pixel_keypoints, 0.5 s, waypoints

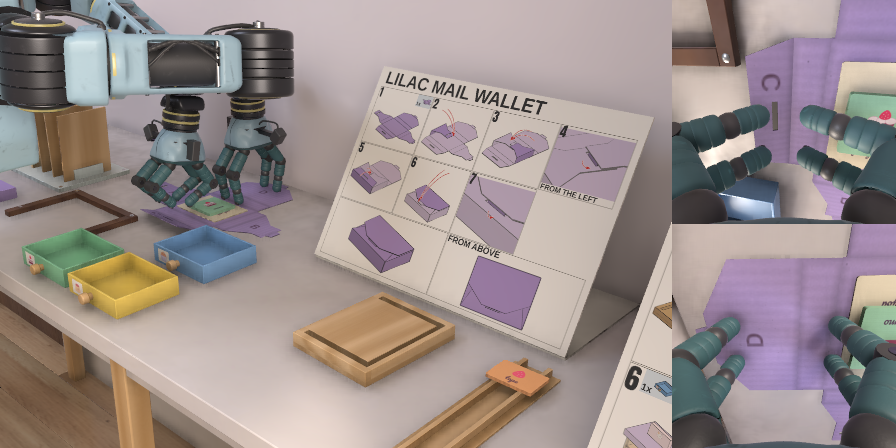R -150 -64 1481, 0 92 38, -71 27 -65, 70, tips 18 -43 131, 19 43 131, -19 44 131, -19 -44 131. L -269 -25 1370, -13 96 25, 70 -9 71, 19, tips 19 18 109, 19 -17 109, -19 -17 109, -19 18 109. Base. Camera 521, 0 -92 -38

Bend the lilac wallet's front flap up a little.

R403335497421419506379439504t500502492i500501498m500496493r500504492 L312326523326429531295434522t500510504i500489504m500489504r500510504 B500500500
